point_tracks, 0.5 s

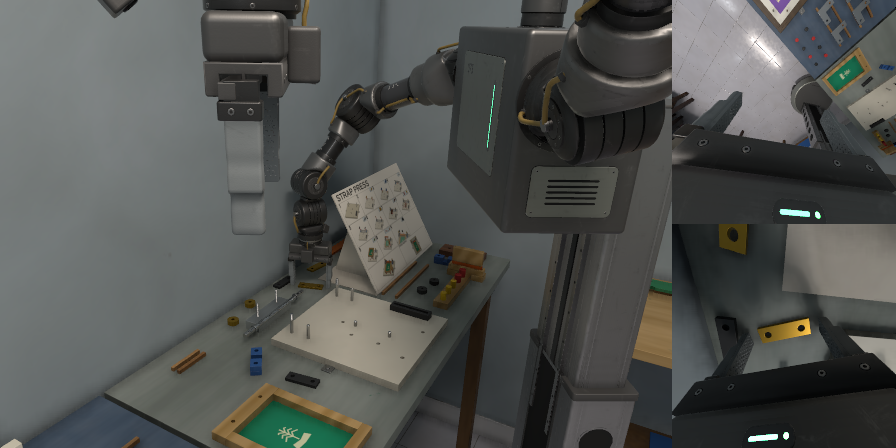R -71 162 1499, -1 94 35, 98 8 -18, 92. L -57 -27 395, -2 93 36, -2 -36 93, 110. Base. Camera 703, 2 -93 -36
0: (309.4, 241.3, 1.456)
1: (290.4, 278.6, 1.509)
2: (329.1, 282.6, 1.489)
10: (251.8, 12.8, 0.352)
11: (266.7, 164.6, 0.455)
12: (246.3, 217.2, 0.334)
base: (0.000, 0.000, 0.000)

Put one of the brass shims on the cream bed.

0: (309.9, 242.7, 1.457)
1: (297.4, 280.6, 1.506)
2: (322.3, 283.4, 1.493)
10: (252.0, 13.0, 0.352)
11: (266.9, 164.8, 0.455)
12: (246.6, 217.5, 0.334)
